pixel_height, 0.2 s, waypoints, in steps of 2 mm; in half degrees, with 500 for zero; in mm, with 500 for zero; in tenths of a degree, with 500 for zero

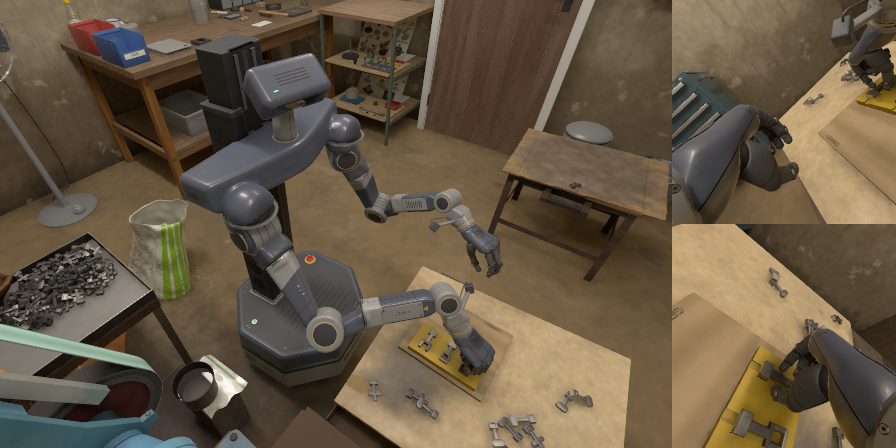R 351 938 467, 1 100 0, 77 -1 -63, 11, tips 15 29 125, 15 65 126, 6 43 74, -10 40 66, -21 39 60. L 433 843 710, 25 91 -34, -53 42 74, 27, tips 15 -26 124, 23 -67 125, 6 -68 125, -10 -41 66, -21 -39 60. Base. Camera 1424, -1 67 74, 100 2 0

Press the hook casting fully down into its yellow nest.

R471362243500500500492t501506500i501494500m500500500r500500500l500500500 L483269291500500500501t500500500i501500500m500500500l501500500 B500500500
